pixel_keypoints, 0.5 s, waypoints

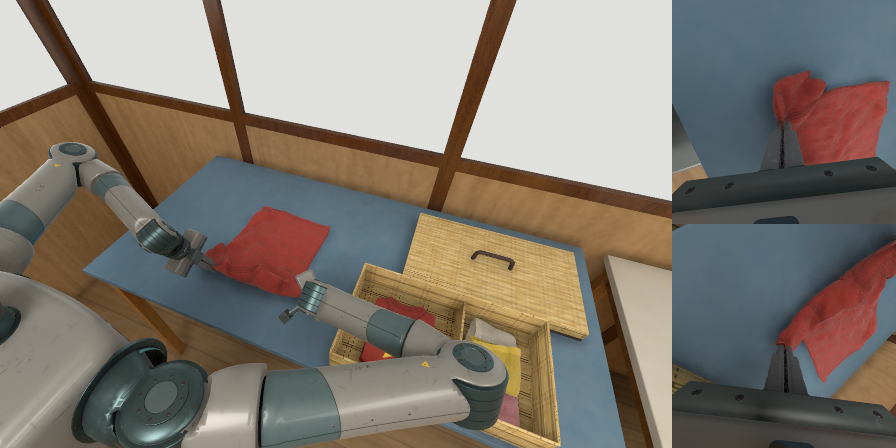R -77 211 941, -12 17 98, -44 -89 10, 3. L -404 144 1005, 21 43 88, 34 -87 35, 3. Base. Camera 1658, 1 -69 -72

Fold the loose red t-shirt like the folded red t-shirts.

R470614491474614493471599494 L353555500379563503374577501 B500499500
